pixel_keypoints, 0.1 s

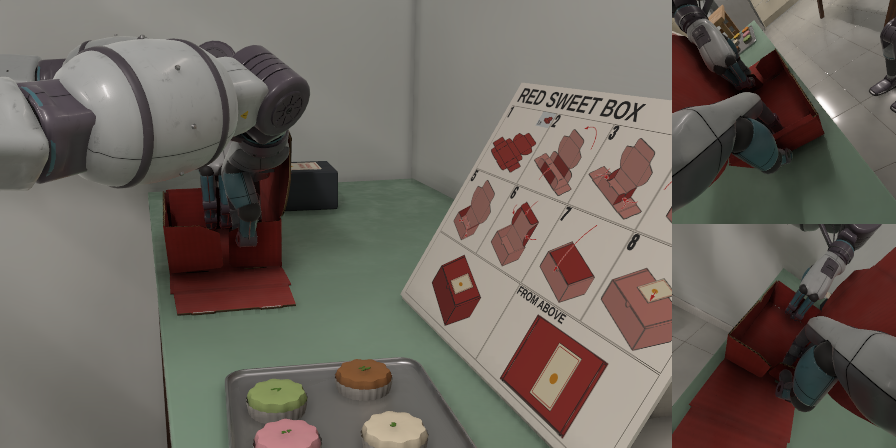R -128 29 1011, 0 97 25, -19 -24 95, 0, tips 24 45 133, 28 64 135, 9 56 79. L -205 -14 1214, -4 92 38, -26 -38 89, 5, tips 23 -47 152, 29 -72 154, 6 -74 154. Base. Camera 318, 0 -97 -25

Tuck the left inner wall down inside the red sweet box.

R406406501409534501408529501t501509496i502491495m500500500 L377386500378482502380493498t500501500i500500500m500499500 B500500500
